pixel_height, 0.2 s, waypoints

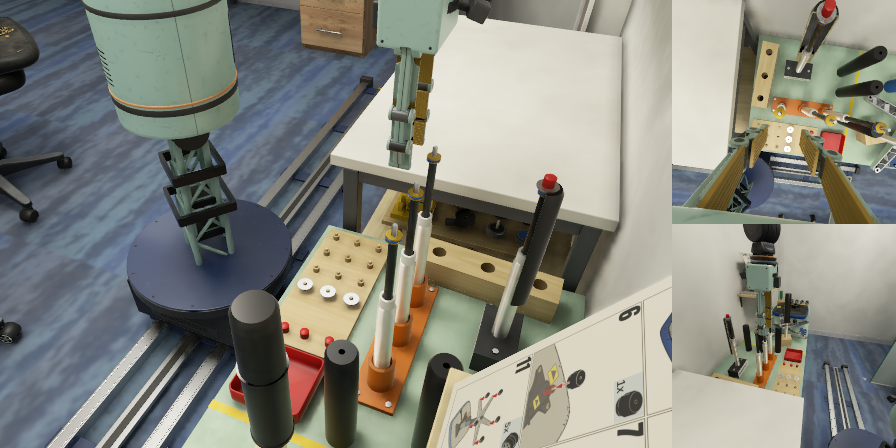R 111 426 690, 1 100 -1, -38 0 -92, 64. Base. Camera 799, 0 65 76, 100 0 0

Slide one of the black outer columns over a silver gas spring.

R392150380501500501499 B500500500
